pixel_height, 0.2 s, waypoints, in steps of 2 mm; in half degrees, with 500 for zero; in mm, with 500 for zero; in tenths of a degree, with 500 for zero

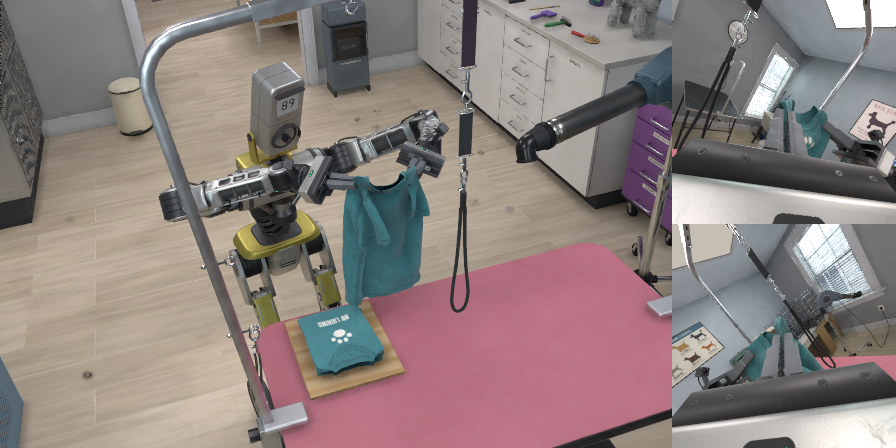R -24 806 1324, 84 -16 -52, -42 41 -81, 4. L 120 814 1375, -30 -23 -93, -89 -29 36, 4. Base. Camera 2189, -4 57 82, 100 8 0

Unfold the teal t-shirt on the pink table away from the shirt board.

R337191693497501499496 L399177690499500500501
